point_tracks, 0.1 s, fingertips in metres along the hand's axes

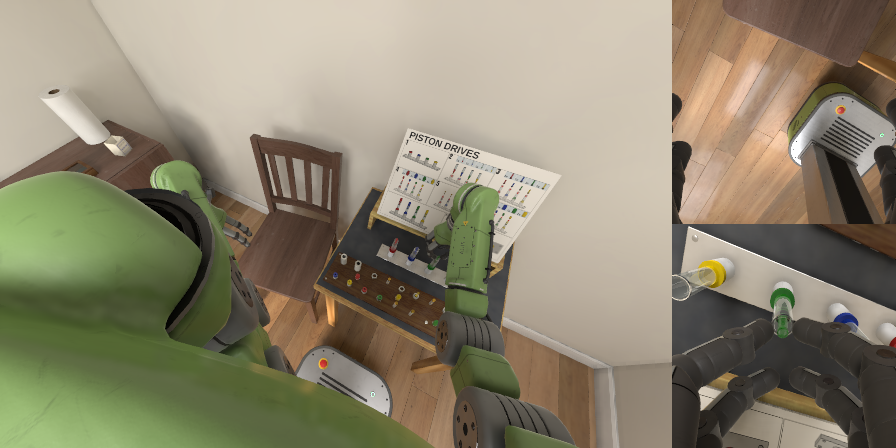R 327 86 785, 0 55 83, -100 -8 5, 11, tips 18 -14 147, 18 14 147, -18 11 146, -18 -11 146. L -339 46 734, 0 55 84, 100 -4 2, 126, tips 18 74 147, 18 -74 147, -18 -74 147, -18 74 147. Base. Camera 823, 0 -55 -84
0: (452.2, 230.3, 0.684)
1: (442.3, 250.5, 0.784)
2: (432.3, 249.7, 0.786)
3 thumb: (0.018, -0.014, 0.147)
4 index: (0.018, 0.014, 0.147)
5 middle: (-0.018, 0.011, 0.146)
6 ring: (-0.018, -0.011, 0.146)
10: (203.6, 215.4, 0.633)
11: (246.3, 237.5, 0.735)
12: (196.9, 239.4, 0.732)
13 thumb: (0.018, 0.074, 0.147)
14 index: (0.018, -0.074, 0.147)
15 middle: (-0.018, -0.074, 0.147)
16 ring: (-0.018, 0.074, 0.147)
base: (0.000, 0.000, 0.000)

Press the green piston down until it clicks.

0: (452.3, 230.2, 0.684)
1: (443.0, 250.4, 0.783)
2: (431.8, 249.5, 0.785)
3 thumb: (0.018, -0.016, 0.147)
4 index: (0.018, 0.016, 0.147)
5 middle: (-0.018, 0.015, 0.146)
6 ring: (-0.018, -0.014, 0.146)
